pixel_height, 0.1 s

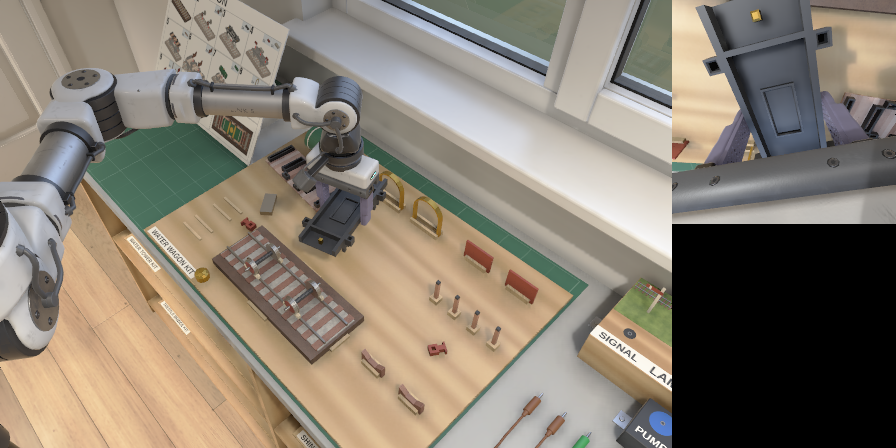R -19 716 659, 0 100 0, -86 0 50, 72. Base. Camera 817, -4 75 66, 100 5 0

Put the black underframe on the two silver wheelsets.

R335208117500482501496
